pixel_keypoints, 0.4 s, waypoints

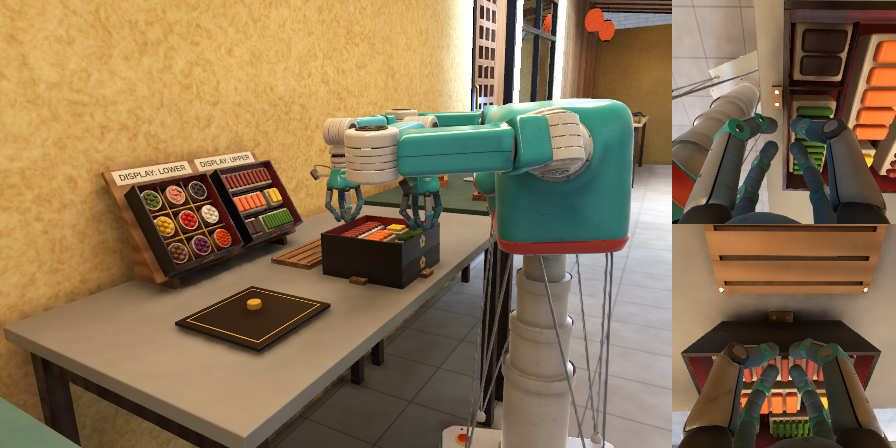R 24 -19 1262, 6 97 25, 98 -11 18, 19, tips 0 -16 123, 16 0 123, 0 16 123, -17 0 123. L 199 2 1146, 6 97 24, -98 11 -19, 22, tips 0 18 123, 18 0 123, 0 -18 123, -18 0 123. Base. Camera 1188, -4 -97 -24

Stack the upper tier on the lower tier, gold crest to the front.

R506403505499474504517471505t500499500i500500500m500499500r500500499 L579405489568485489594481490t500509500i510500500m500490500r490500500 B500500500
